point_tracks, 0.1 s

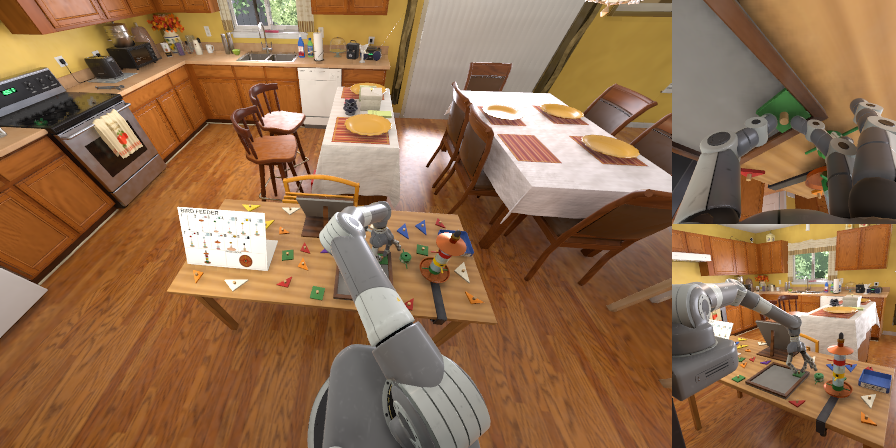R 234 160 1133, 18 76 62, 76 -51 41, 18, tips 0 -21 176, 30 95 176, 0 19 178, -30 95 176. Base. Camera 1000, 0 -66 -75
0: (379.9, 237.5, 1.058)
1: (378.7, 256.8, 1.125)
2: (383.7, 252.6, 1.140)
3: (0.000, -0.021, 0.176)
4: (0.030, 0.095, 0.176)
5: (0.000, 0.019, 0.178)
6: (-0.030, 0.095, 0.176)
base: (0.000, 0.000, 0.000)

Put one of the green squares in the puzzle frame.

0: (380.0, 237.3, 1.055)
1: (378.4, 257.0, 1.121)
2: (384.1, 252.1, 1.139)
3: (0.000, -0.026, 0.176)
4: (0.030, 0.107, 0.170)
5: (0.000, 0.021, 0.178)
6: (-0.030, 0.106, 0.170)
